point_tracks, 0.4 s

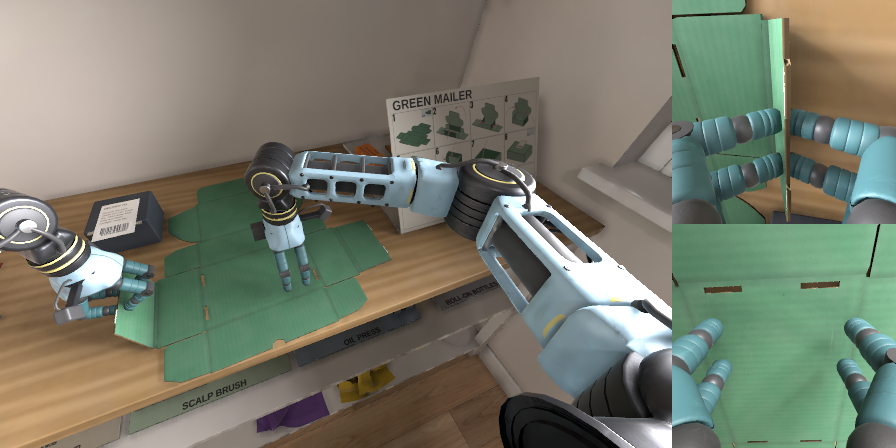R -96 77 573, 0 70 71, 36 66 -65, 91, tips 19 -53 131, 19 53 131, -19 53 131, -19 -53 131. L -358 140 493, 13 66 74, -92 36 -16, 0, tips 19 6 107, 19 -7 108, -19 -6 107, -19 7 108. Base. Camera 491, 0 -71 -71
0: (280.6, 218.9, 0.487)
1: (282.0, 241.6, 0.609)
2: (295.7, 282.2, 0.537)
3: (0.019, -0.053, 0.131)
4: (0.019, 0.053, 0.131)
5: (-0.019, 0.053, 0.131)
6: (-0.019, -0.053, 0.131)
10: (76.8, 264.6, 0.404)
11: (126.2, 304.3, 0.491)
12: (137.9, 299.8, 0.495)
13: (0.019, 0.006, 0.107)
14: (0.019, -0.007, 0.108)
15: (-0.019, -0.006, 0.107)
16: (-0.019, 0.007, 0.108)
base: (0.000, 0.000, 0.000)

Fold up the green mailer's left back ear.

0: (282.3, 230.4, 0.502)
1: (283.3, 250.6, 0.623)
2: (296.9, 291.4, 0.550)
10: (75.4, 267.1, 0.402)
11: (125.0, 307.1, 0.488)
12: (136.8, 302.5, 0.492)
13: (0.019, -0.001, 0.102)
14: (0.019, 0.006, 0.096)
15: (-0.019, 0.006, 0.097)
16: (-0.019, -0.005, 0.097)
